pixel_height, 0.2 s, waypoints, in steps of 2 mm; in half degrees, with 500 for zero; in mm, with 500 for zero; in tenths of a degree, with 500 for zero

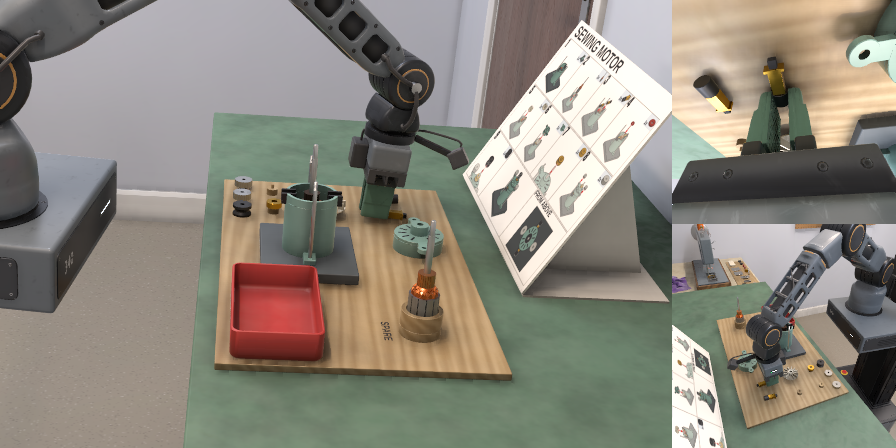R 104 583 1460, -9 100 -1, 8 0 -100, 12. Base. Camera 1409, 3 39 92, 100 -8 0

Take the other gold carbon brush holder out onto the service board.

R374205413500500500513 B500500500
